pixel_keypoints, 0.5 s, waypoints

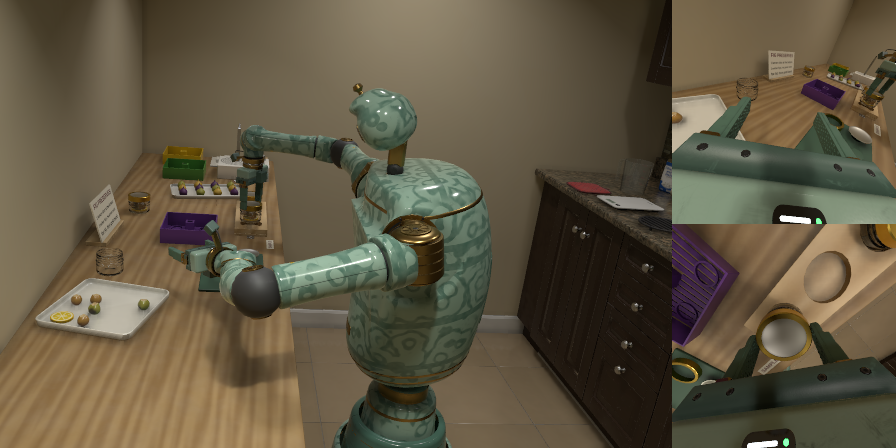R -274 -67 2086, -9 94 33, 46 -25 85, 71. L -352 59 1579, -66 -19 73, 75 -15 64, 88. Base. Camera 1596, 10 -94 -32

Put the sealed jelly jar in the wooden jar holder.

R416423503407481505422473501 L381552500 B500500500
